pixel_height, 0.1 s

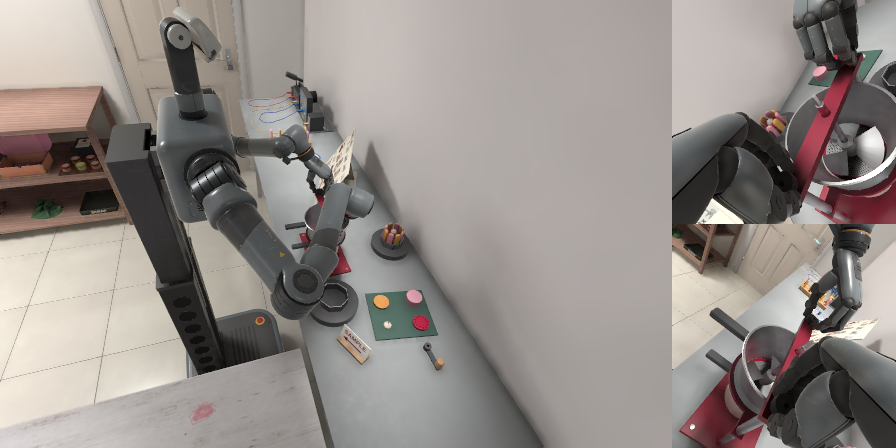R 66 782 813, 1 100 -1, -31 1 95, 18, tips 17 32 123, 25 65 125, 6 67 125, -14 60 121. L -1 781 1014, 0 100 0, -96 0 28, 18, tips 17 -30 123, 25 -64 124, 6 -66 124, -14 -61 121. Base. Camera 1023, 6 68 73, 100 -8 0

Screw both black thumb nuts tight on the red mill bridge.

R336228240500551500485t502515495i499489497m500494498r500500500 L319189242500551501485t502477492i499512497m500507497r500500500 B500500500
